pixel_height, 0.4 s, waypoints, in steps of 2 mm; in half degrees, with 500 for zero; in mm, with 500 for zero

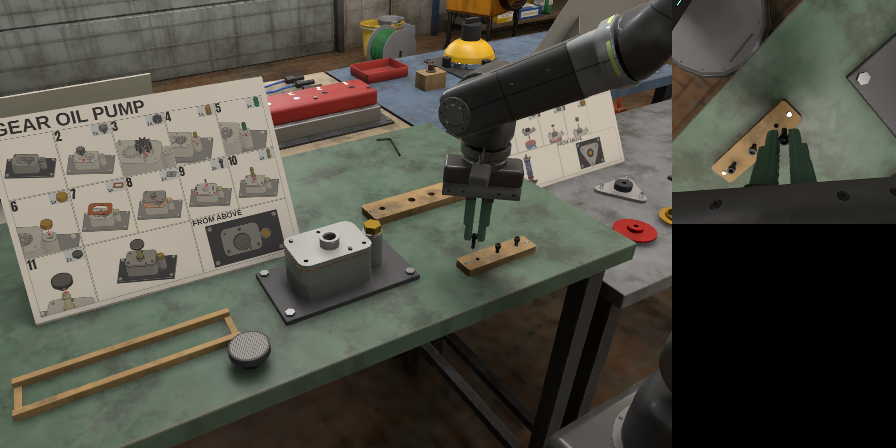R 204 491 736, 0 100 0, -98 0 21, 9. Camera 1401, -1 54 84, 100 3 0

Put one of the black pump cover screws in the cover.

R393214483500462500492
